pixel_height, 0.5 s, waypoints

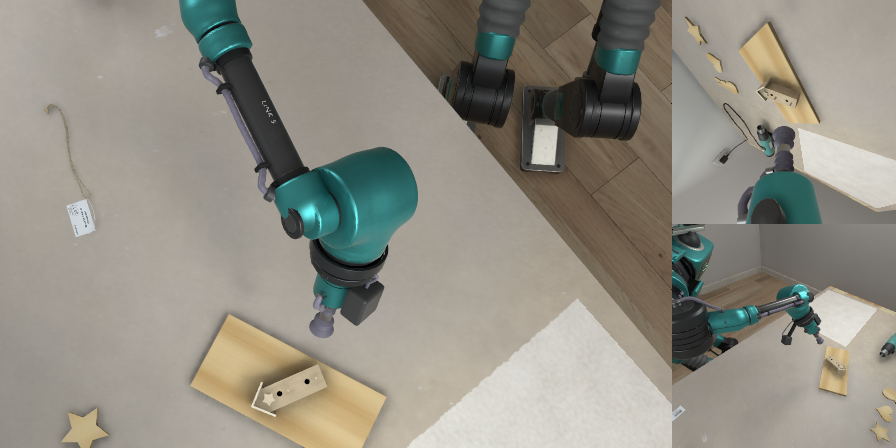R -16 781 54, -22 81 -55, 61 55 57, 40. Camera 893, 0 98 20, 100 0 0

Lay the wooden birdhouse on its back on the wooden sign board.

R332296131483499505500
